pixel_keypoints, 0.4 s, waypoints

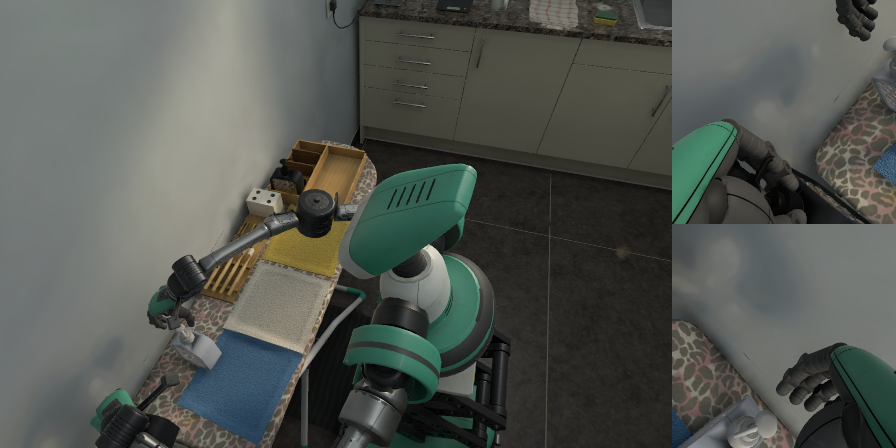R -393 245 1061, 10 64 76, -99 4 11, 54, tips 15 12 124, 21 81 125, 4 81 125, -12 81 121, -28 84 109. L -410 402 892, 4 64 76, 79 45 -41, 20, tips 15 -30 124, 21 -60 125, 4 -70 125, -12 -63 121, -27 -62 109. Base. Camera 1903, -5 -65 -76

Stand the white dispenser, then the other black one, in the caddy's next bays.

R333634554365667549336667549t500501500i500500500m500500500r500500500l500500500 L278759500307793504299781497t500473490i499514495m500510496r500504498
